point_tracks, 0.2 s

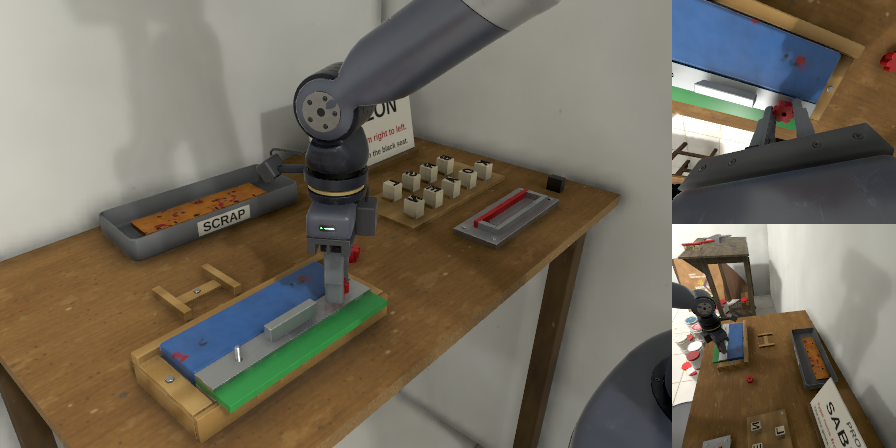R 1 73 684, 1 88 47, 16 -46 87, 26. Base. Camera 455, -1 -88 -47
0: (335.3, 192.9, 0.628)
1: (332.8, 294.4, 0.664)
2: (338.9, 273.0, 0.704)
base: (0.000, 0.000, 0.000)

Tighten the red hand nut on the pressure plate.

0: (335.5, 192.6, 0.628)
1: (331.4, 297.8, 0.657)
2: (340.6, 269.6, 0.710)
